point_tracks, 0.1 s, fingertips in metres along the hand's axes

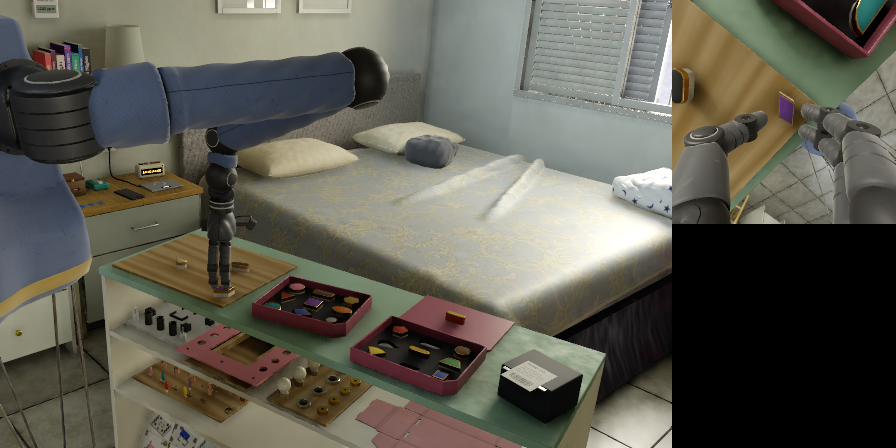R -291 132 1721, -5 94 34, 3 34 -94, 43, tips 0 -33 177, 15 32 178, -15 32 178. Base. Camera 798, 5 -94 -35
0: (220.8, 230.7, 1.681)
1: (222.7, 269.6, 1.751)
2: (219.6, 279.7, 1.692)
3 thumb: (0.000, -0.033, 0.177)
4 index: (0.015, 0.032, 0.178)
5 middle: (-0.015, 0.032, 0.178)
base: (0.000, 0.000, 0.000)

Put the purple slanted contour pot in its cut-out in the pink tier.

0: (220.8, 231.8, 1.681)
1: (222.6, 270.9, 1.750)
2: (219.7, 280.6, 1.693)
3 thumb: (0.000, -0.031, 0.177)
4 index: (0.015, 0.029, 0.178)
5 middle: (-0.015, 0.029, 0.178)
